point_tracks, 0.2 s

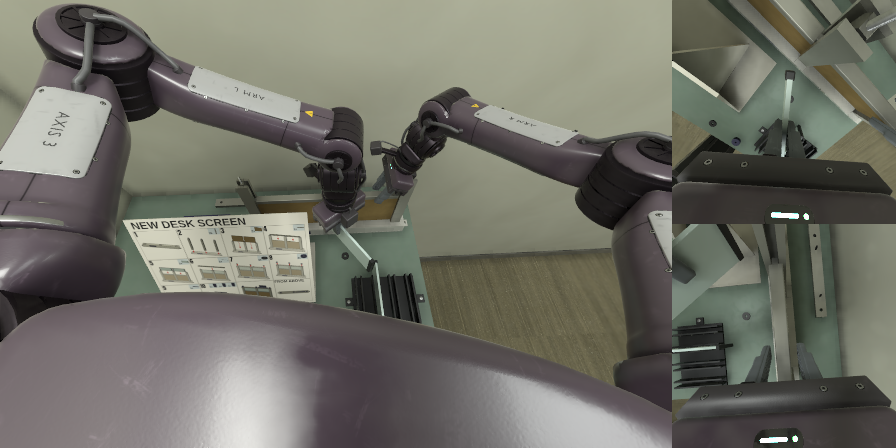R 118 -87 716, -36 46 81, -5 -88 48, 36. L 8 9 637, 1 48 88, 78 -55 29, 6. Base. Camera 775, 0 -47 -88
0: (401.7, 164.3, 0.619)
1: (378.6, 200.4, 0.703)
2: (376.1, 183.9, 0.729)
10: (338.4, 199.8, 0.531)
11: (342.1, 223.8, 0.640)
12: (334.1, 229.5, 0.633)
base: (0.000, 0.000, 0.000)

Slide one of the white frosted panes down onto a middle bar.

0: (402.3, 163.3, 0.613)
1: (378.9, 199.7, 0.698)
2: (376.3, 183.2, 0.724)
10: (324.6, 176.4, 0.512)
11: (328.9, 205.4, 0.621)
12: (323.7, 211.0, 0.614)
